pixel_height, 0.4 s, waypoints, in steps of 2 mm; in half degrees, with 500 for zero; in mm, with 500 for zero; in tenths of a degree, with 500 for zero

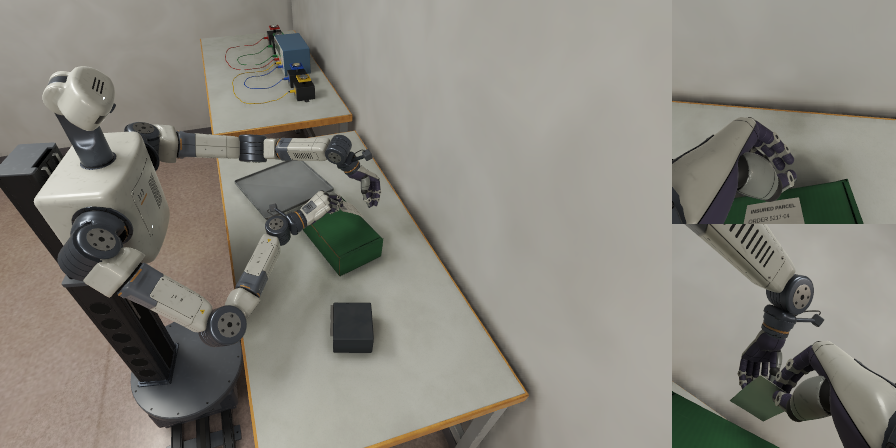R 6 816 951, 73 50 46, 43 -86 26, 0, tips 15 41 124, 24 52 125, 7 51 125, -10 42 56, -22 42 51. L 123 847 996, 15 85 -50, -71 -26 -65, 6, tips 15 -36 124, 21 -57 125, 4 -57 125, -13 -58 122, -28 -60 109. Base. Camera 1807, 0 69 73, 100 0 0

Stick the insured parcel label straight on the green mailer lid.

R332214477500500500501t501511495i499494497m498494497r500500500l501499501 L371202480499501500499t500500500i500500500m500500500r500500500l500500500 B500500500
